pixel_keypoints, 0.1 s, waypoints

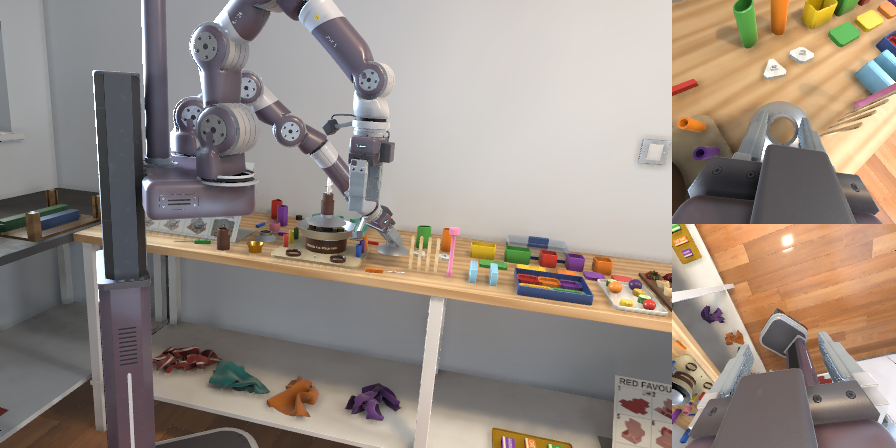R 56 -47 987, -6 96 26, -35 22 -91, 94. L 186 48 1642, 56 62 54, 51 26 -82, 45. Base. Camera 1337, 6 -97 -25

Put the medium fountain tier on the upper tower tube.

R532369500536454500519470500 L528431489552470497541465490 B500500500
